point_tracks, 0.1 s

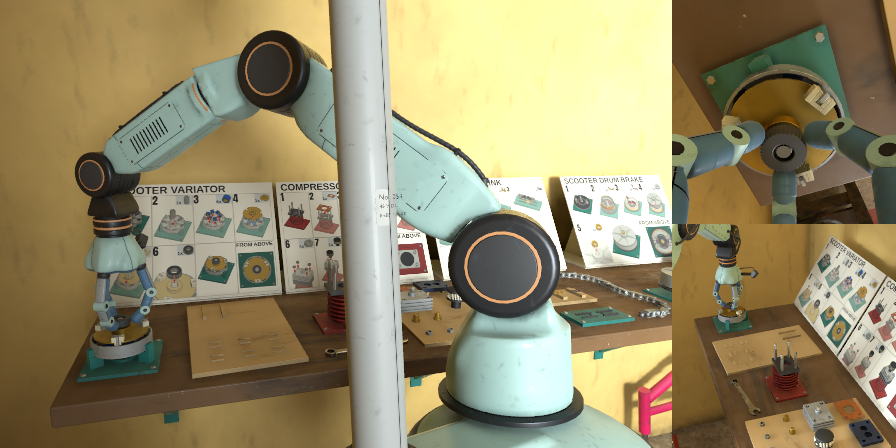R -377 163 830, -2 98 20, 82 13 -56, 32, tips 0 -24 146, 21 12 146, -21 12 146. Base. Camera 411, 1 -98 -20
0: (114.1, 249.6, 0.805)
1: (111.3, 312.5, 0.845)
2: (128.0, 319.7, 0.816)
3: (0.000, -0.024, 0.146)
4: (0.021, 0.012, 0.146)
5: (-0.021, 0.012, 0.146)
base: (0.000, 0.000, 0.000)

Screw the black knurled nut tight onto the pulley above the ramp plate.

0: (114.1, 249.7, 0.805)
1: (111.3, 313.5, 0.841)
2: (127.9, 318.9, 0.819)
3: (0.000, -0.020, 0.146)
4: (0.017, 0.009, 0.146)
5: (-0.018, 0.010, 0.146)
